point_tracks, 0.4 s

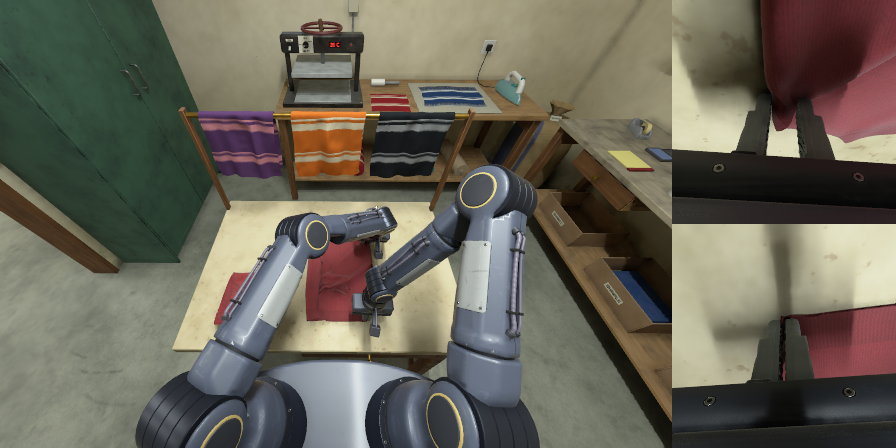R 96 289 784, -6 64 77, -100 -5 -3, 3. L 117 65 967, -11 33 94, -99 -9 -9, 21. Base. Head 0 50. Camera 1601, 0 -64 -77
0: (372.4, 300.1, 0.692)
1: (369.4, 315.7, 0.784)
2: (362.2, 315.4, 0.783)
10: (373.4, 230.4, 0.855)
11: (360.2, 239.5, 0.966)
12: (370.5, 240.4, 0.969)
base: (0.000, 0.000, 0.000)
head: (0.000, 0.872)

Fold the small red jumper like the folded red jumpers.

0: (372.5, 300.4, 0.693)
1: (369.8, 315.9, 0.785)
2: (362.6, 315.7, 0.785)
10: (371.6, 230.7, 0.857)
11: (360.5, 239.9, 0.968)
12: (367.1, 240.5, 0.970)
head: (0.002, 0.871)
